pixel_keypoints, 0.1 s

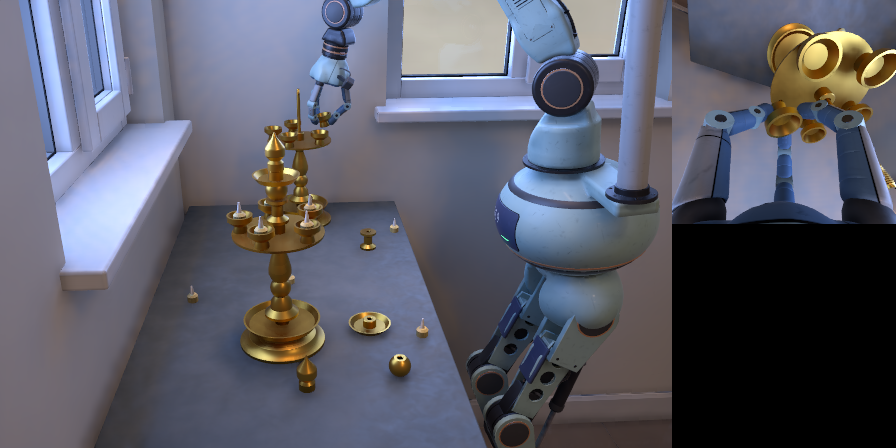R -33 -255 1618, -19 87 45, -98 -20 -3, 32, tips 0 -22 146, 21 13 145, -21 13 146. Base. Camera 648, -1 -92 -39

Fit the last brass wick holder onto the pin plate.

R495268500493343500478339500t500508497i485494493m516493493
